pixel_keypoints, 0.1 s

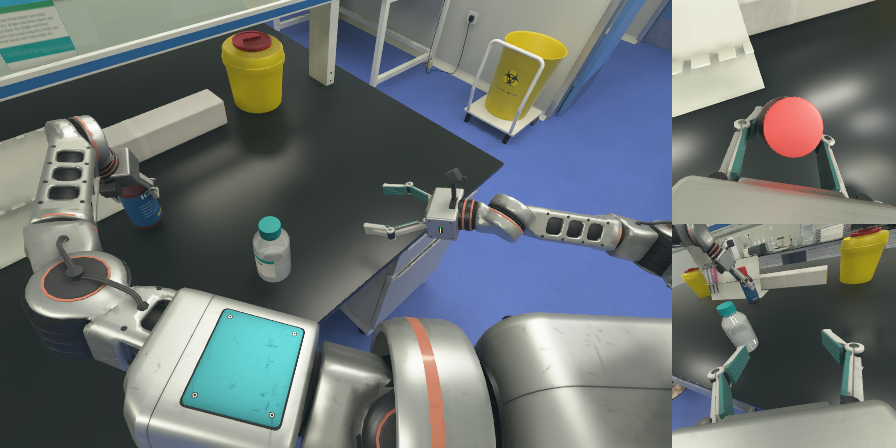R 95 -36 829, -89 -9 45, 38 -70 61, 120. L -471 -72 865, -16 24 96, 97 -14 19, 69. Camera 769, 7 -63 -77

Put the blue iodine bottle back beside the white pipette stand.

R594481500 L270431512309455510273461511
